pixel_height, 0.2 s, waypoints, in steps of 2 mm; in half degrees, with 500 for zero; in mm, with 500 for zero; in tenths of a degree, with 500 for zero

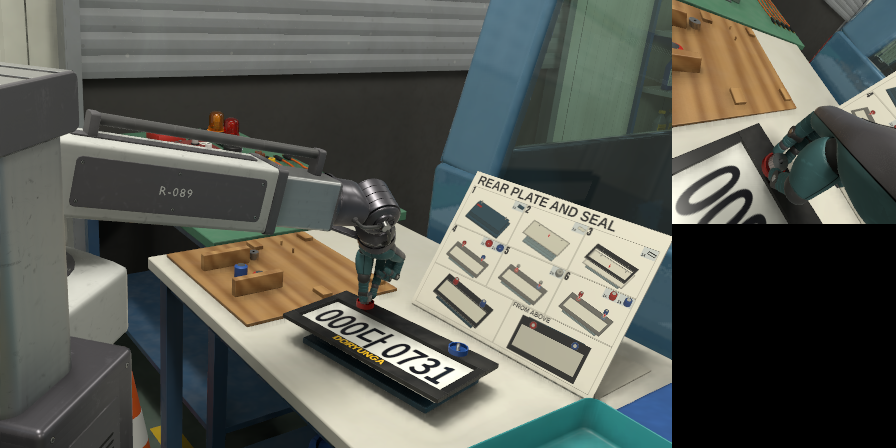R 99 563 1217, -5 100 -1, 32 3 95, 14, tips 16 33 121, 24 63 123, 6 62 122, -8 29 64, -17 31 56. Base. Camera 1444, 3 34 94, 100 -8 0

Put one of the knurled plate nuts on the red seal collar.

R365292440500552499486t502510496i498492498m499494498r500500499l501500501 B500500500
